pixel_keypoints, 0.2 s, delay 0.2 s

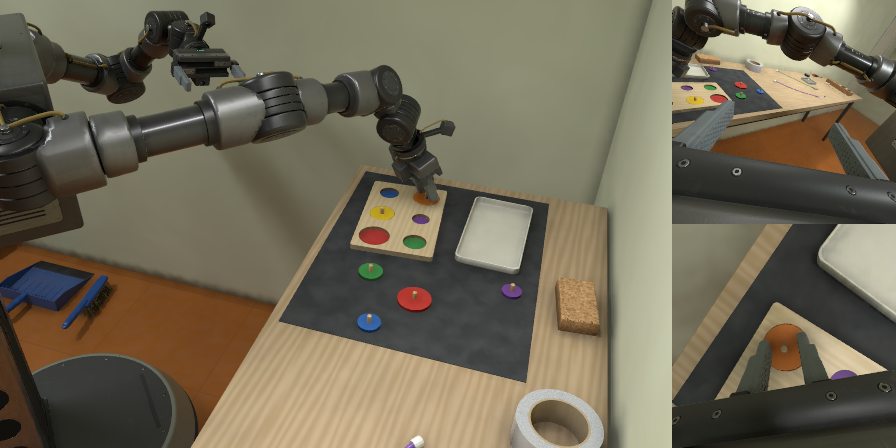R 193 -69 1387, 36 62 70, 49 51 -70, 30. L -244 -286 1333, 45 60 -66, -87 13 -47, 110. Camera 778, 1 -81 -58

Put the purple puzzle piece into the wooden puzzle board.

R576382487585435487599451487 L362252500
